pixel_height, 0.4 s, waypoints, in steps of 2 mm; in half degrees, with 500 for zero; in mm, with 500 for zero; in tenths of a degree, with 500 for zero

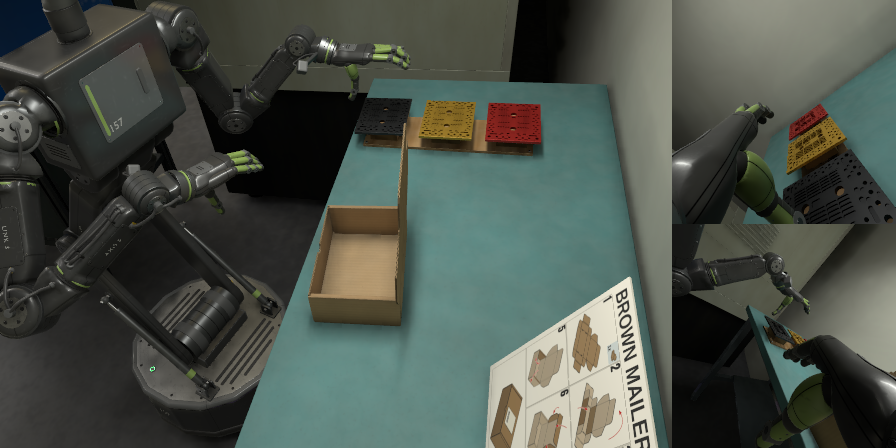R -294 723 882, 32 88 35, 59 -47 66, 96, tips 15 -12 123, 21 101 126, 4 106 125, -12 106 121, -28 104 102. L 32 705 1196, 53 84 -12, -81 55 20, 96, tips 16 36 106, 21 -129 107, 4 -130 108, -12 -131 104, -31 -125 83. Base. Camera 1690, -8 69 72, 99 11 0

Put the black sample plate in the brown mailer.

R235185483t500500500i500504498m500500500r500500500l500500500 L386099475512501550500t500500500i500500500m500500500r500501500l500500500 B500500500
